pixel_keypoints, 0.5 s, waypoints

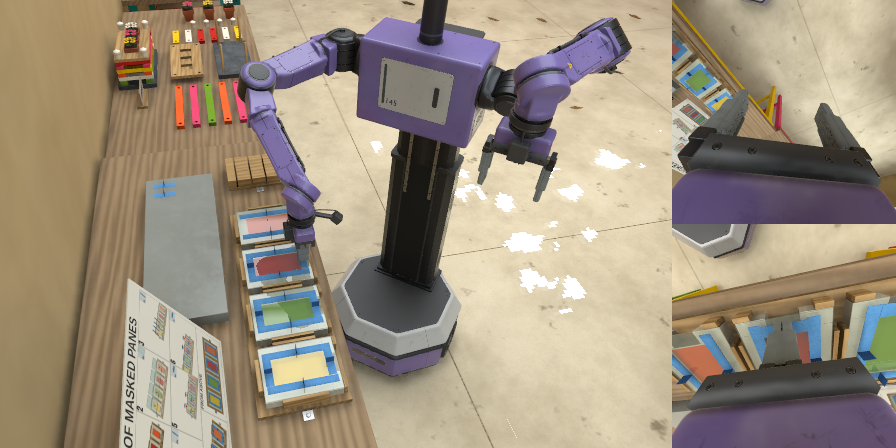R -87 82 1431, -2 73 68, 23 67 -71, 0. L 326 -75 1021, -2 73 68, 89 33 -32, 94. Base. Camera 1054, 2 -73 -68

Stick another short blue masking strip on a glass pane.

R466496502465540505468553499 L688358500 B500500500
